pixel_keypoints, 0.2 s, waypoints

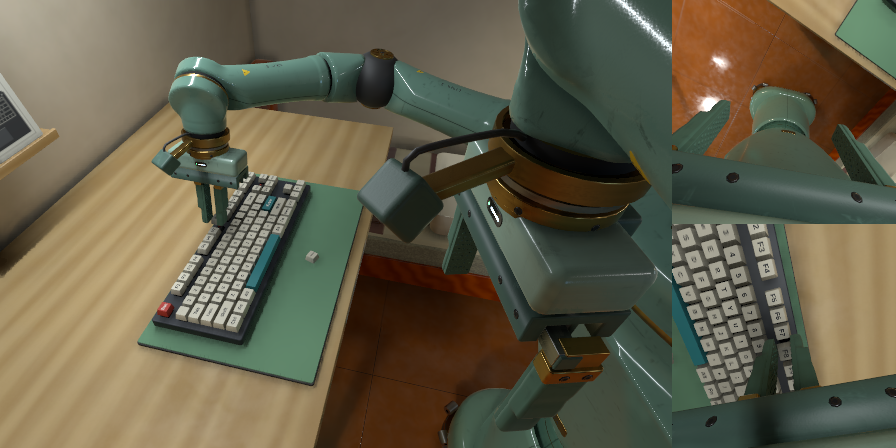R -205 -14 699, -8 83 56, -97 -18 14, 15. L 102 70 286, -3 73 69, -8 -69 72, 110. Base. Camera 537, 3 -73 -69

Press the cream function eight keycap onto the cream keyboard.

R372389499387489500371484499 L709449501 B500500500
